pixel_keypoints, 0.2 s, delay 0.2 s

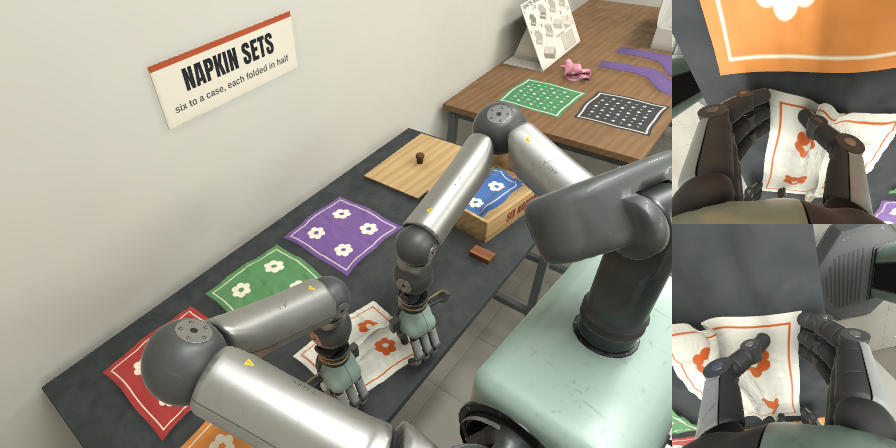R 170 274 1074, 9 76 64, 56 49 -67, 31, tips 0 -25 145, 23 24 146, 0 24 146, -23 24 146. L 11 358 996, 9 76 64, -64 -45 63, 32, tips 0 26 145, 23 -24 146, 0 -24 147, -23 -24 146. Base. Camera 934, -9 -76 -64

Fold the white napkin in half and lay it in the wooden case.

R575632504568674502581693506t500501500i500500500m500500500r500500500 L499709505497747502511769507t500500500i500500500m500500500r500500500 B500500500
